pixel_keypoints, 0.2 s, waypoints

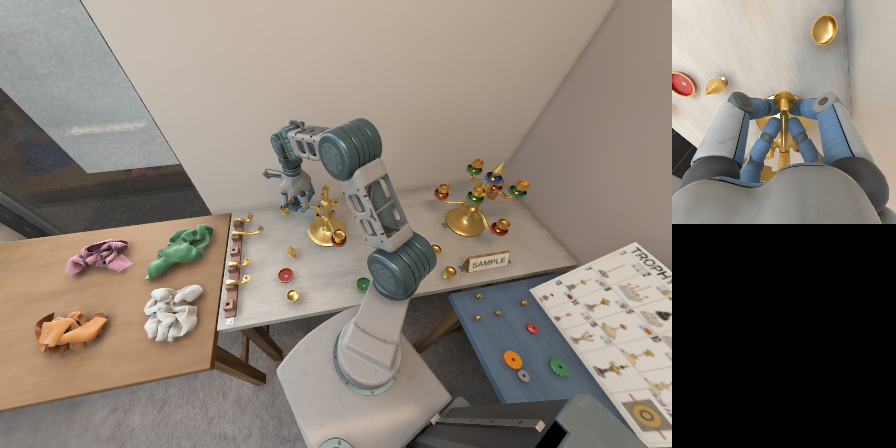R -133 -68 877, 3 63 78, 83 -45 34, 18, tips 0 -18 156, 18 0 157, 0 19 157, -18 0 157. Base. Head -33 51. Camera 1550, 0 -63 -77

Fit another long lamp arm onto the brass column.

R458439514461478516467473510t500511494i481500490m501479488r518500490 B500500500 E504500
